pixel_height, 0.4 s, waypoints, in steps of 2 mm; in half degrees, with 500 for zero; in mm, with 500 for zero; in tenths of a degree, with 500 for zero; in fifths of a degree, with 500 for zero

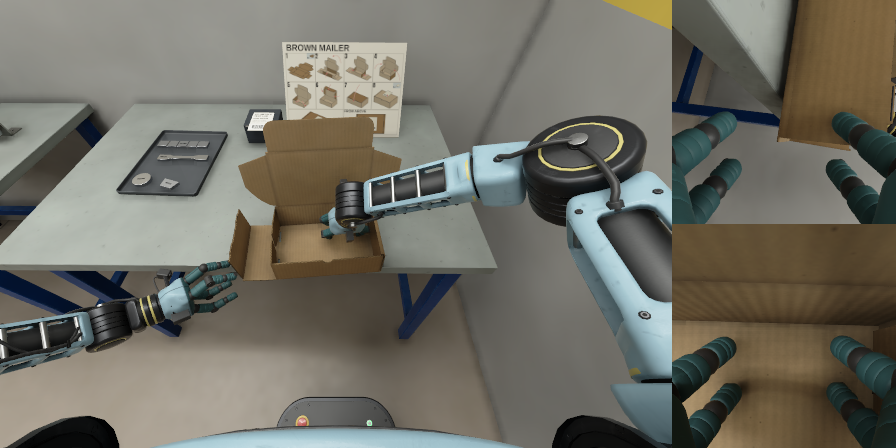R 21 557 420, -5 90 43, 99 0 12, 62, tips 19 -39 131, 19 39 131, -19 39 131, -19 -39 131. L -249 560 268, 79 28 55, 23 -96 16, 62, tips 19 39 131, 19 -39 131, -19 -39 131, -19 39 131. Base. Head 0 52. Camera 1433, 0 79 61, 100 0 0

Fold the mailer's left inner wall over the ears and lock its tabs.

R343229434500500500500t500500500i500499500m500496500r500500500 L253274438500499500501t499501500i500500500m500499500r500501500 B500500500
